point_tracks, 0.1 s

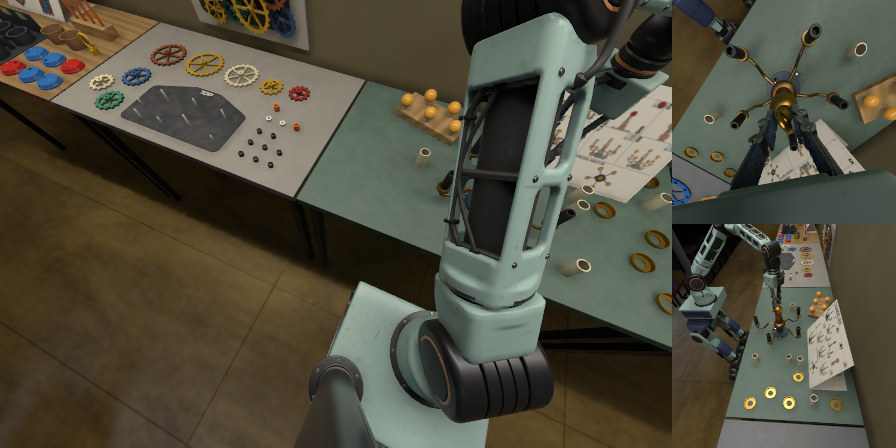R 473 -173 559, -1 43 90, -55 -75 36, 25. Base. Camera 682, 0 -44 -90
0: (594.4, 99.7, 0.451)
1: (552.6, 153.1, 0.551)
2: (535.4, 140.3, 0.567)
base: (0.000, 0.000, 0.000)

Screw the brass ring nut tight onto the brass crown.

0: (594.2, 99.9, 0.452)
1: (550.9, 151.9, 0.553)
2: (537.1, 141.5, 0.567)
